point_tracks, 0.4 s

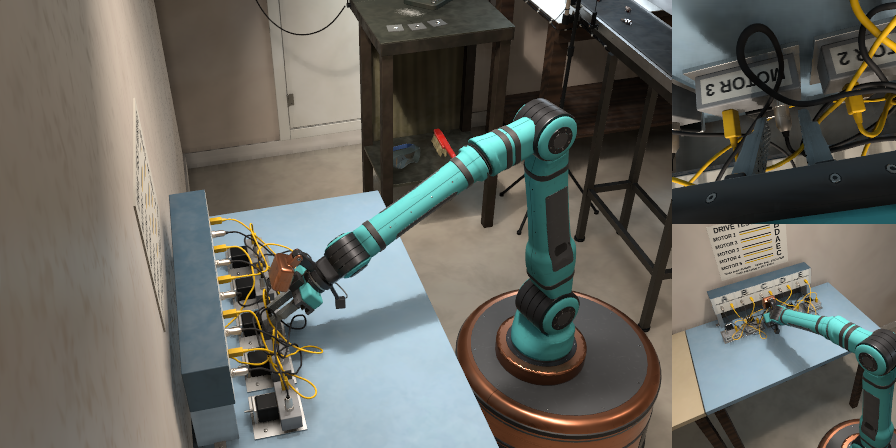R -144 206 1776, -76 61 23, 21 57 -79, 31. Base. Camera 1283, -4 -81 -59
0: (311.8, 281.6, 1.747)
1: (271.0, 304.9, 1.796)
2: (274.3, 319.7, 1.755)
base: (0.000, 0.000, 0.000)

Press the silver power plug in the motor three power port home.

0: (337.8, 257.0, 1.728)
1: (294.6, 280.4, 1.774)
2: (298.4, 294.7, 1.733)
